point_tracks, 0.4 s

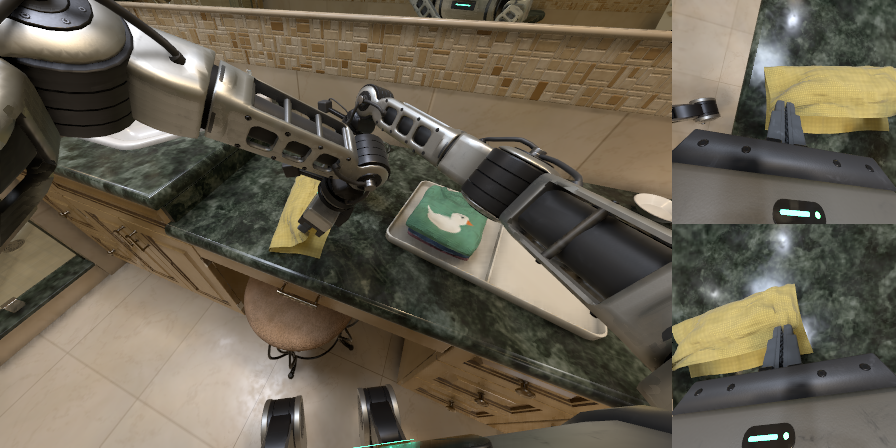R -30 -142 613, -52 48 71, 23 -72 65, 2. L -64 3 482, -50 42 75, 36 -69 63, 2. Base. Head -6 48. Camera 437, 0 -67 -74
0: (349.0, 135.8, 0.528)
1: (322.4, 171.9, 0.606)
2: (324.6, 167.1, 0.620)
10: (333.0, 194.7, 0.391)
11: (306.5, 220.8, 0.488)
12: (301.9, 228.0, 0.475)
base: (0.000, 0.000, 0.000)
head: (-0.104, 0.836)

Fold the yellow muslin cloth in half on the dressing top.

0: (356.6, 145.1, 0.546)
1: (329.1, 179.4, 0.621)
2: (330.9, 174.1, 0.637)
10: (343.4, 204.8, 0.411)
11: (313.7, 227.7, 0.505)
12: (309.6, 235.8, 0.490)
